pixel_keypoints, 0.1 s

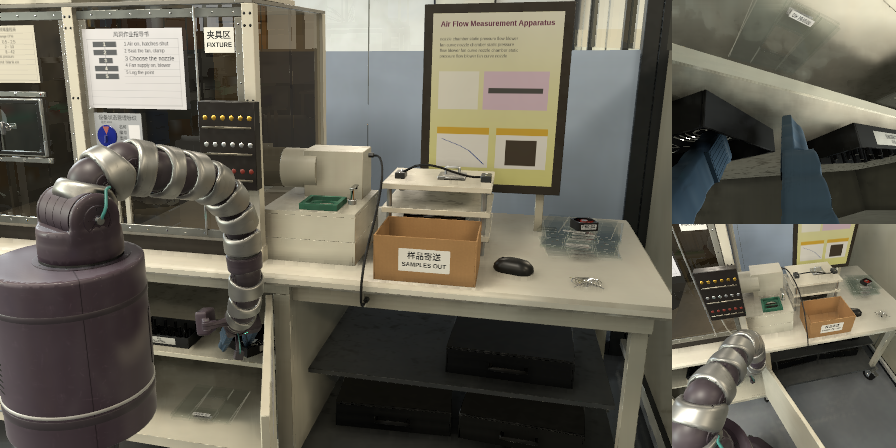R -335 364 1980, -32 48 82, -90 12 -42, 57. Camera 894, -1 -97 -26

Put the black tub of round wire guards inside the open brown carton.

R396659500401675500376683500
